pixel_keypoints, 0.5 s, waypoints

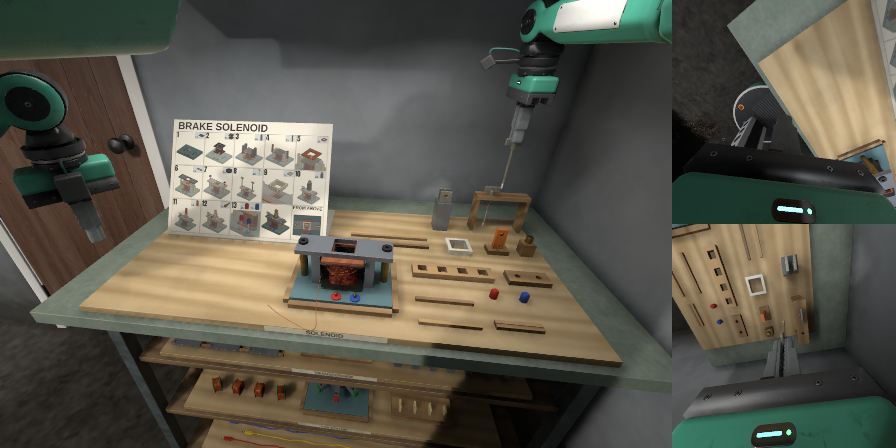R 393 -191 666, 1 86 51, 12 -51 85, 4. L -400 16 509, 0 86 51, 75 -34 56, 0. Base. Camera 448, 0 -86 -50

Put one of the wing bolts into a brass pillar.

R635284342622390360620386355 L228410501 B500500500
